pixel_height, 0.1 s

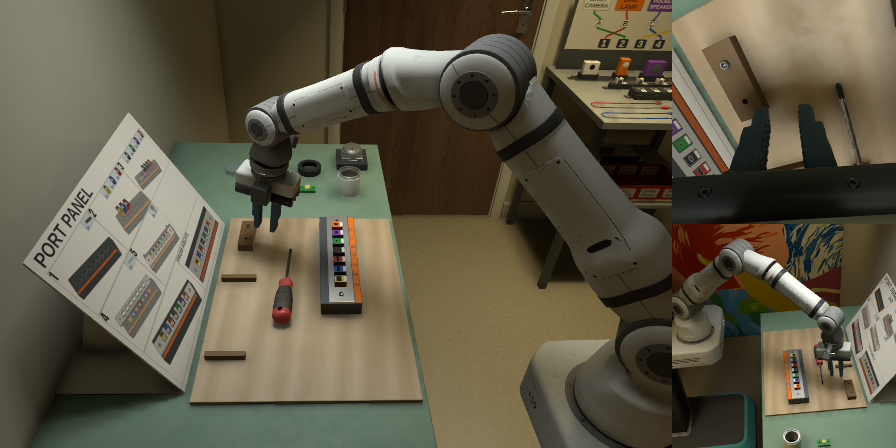R -121 597 789, -10 99 6, 96 12 -27, 22. Base. Camera 674, 2 60 80, 100 -3 0

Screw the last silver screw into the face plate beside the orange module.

R253215068498466491500
